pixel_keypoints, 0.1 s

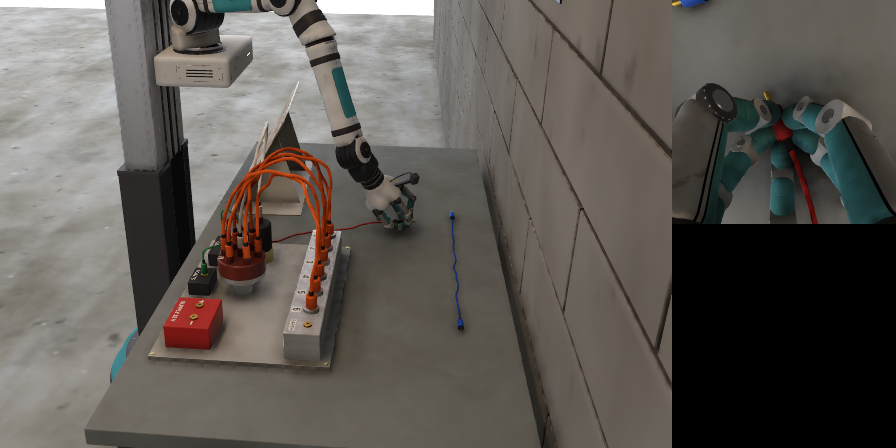R 175 -7 1941, 53 66 53, -77 64 -2, 13, tips 0 -18 144, 11 -4 146, 8 9 144, -8 9 144, -11 -4 146. Base. Camera 832, 0 -91 -42

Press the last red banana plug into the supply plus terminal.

R543438496568481496563488496t500513492i473510478m483481482r515481483l528511477 B500500500
